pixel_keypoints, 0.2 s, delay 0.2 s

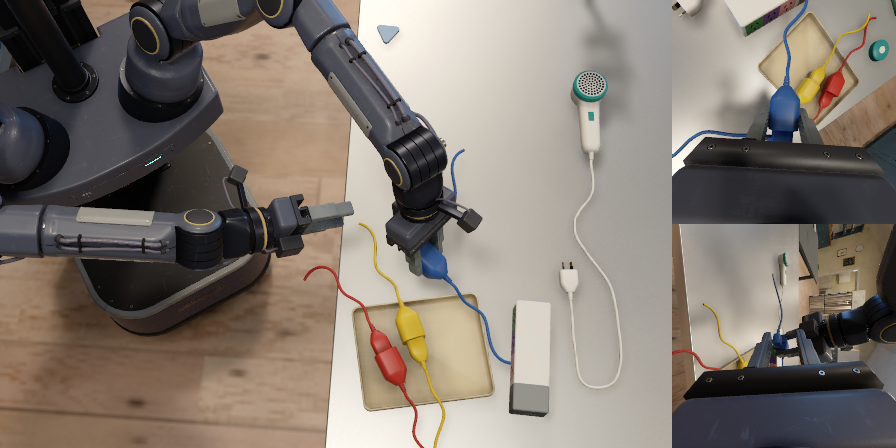R 6 -13 1293, 89 -16 42, 34 -38 -86, 35. L 141 53 1331, 15 64 76, -68 62 -39, 39. Camera 1401, -4 -37 -93

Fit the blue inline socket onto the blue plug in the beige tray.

R430505500 L597534516603613517614603503
